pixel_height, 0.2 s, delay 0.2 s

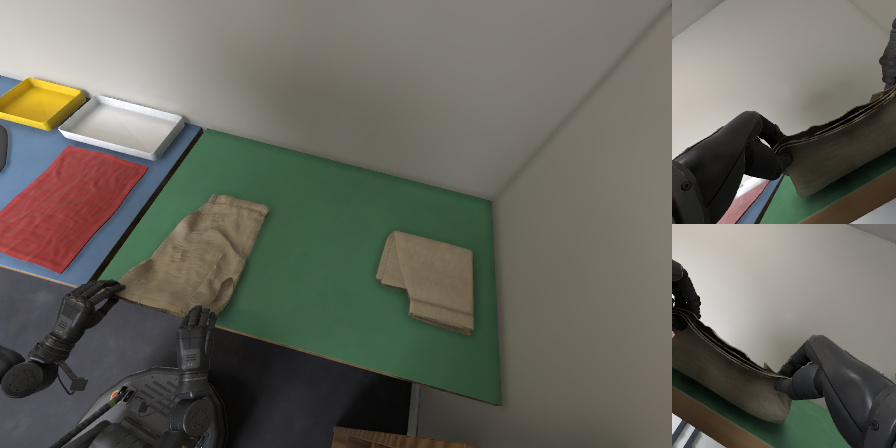R -265 798 225, -15 47 87, 1 -88 47, 0, tips 13 37 126, 17 52 126, 5 51 126, -13 47 122, -27 49 109. L -459 797 273, 38 47 80, -18 88 -44, 1, tips 16 -42 122, 21 -58 126, 3 -57 125, -13 -51 121, -28 -53 109. Base. Camera 885, 9 84 54, 99 -11 0

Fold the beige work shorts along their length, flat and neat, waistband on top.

R190306128500500500500t504529488i502484494m500492496r500500500l500500500 L110283130500500500499t502484493i500513496m501506497r500500500l500500500 B500500500
